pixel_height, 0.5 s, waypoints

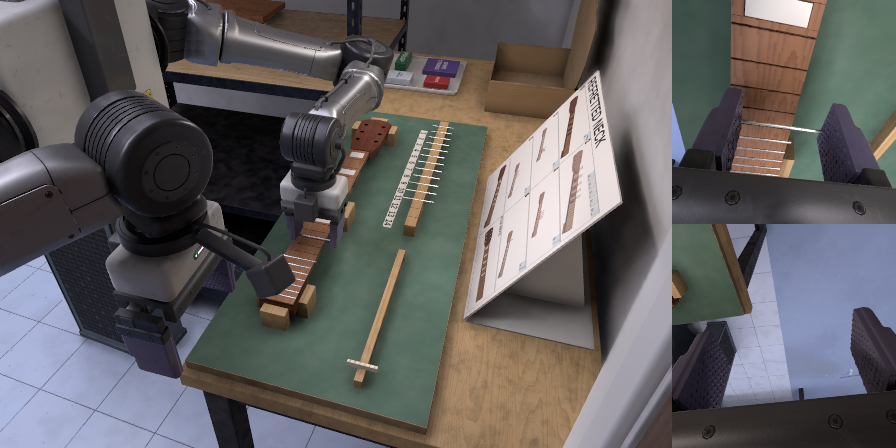R -139 364 325, 0 100 0, -29 0 -96, 94. L -39 548 672, 0 100 0, 95 0 -31, 59. Base. Camera 638, -1 62 78, 100 1 0

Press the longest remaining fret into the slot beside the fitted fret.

R188315274500500500500 L302243077500500500489 B500500500
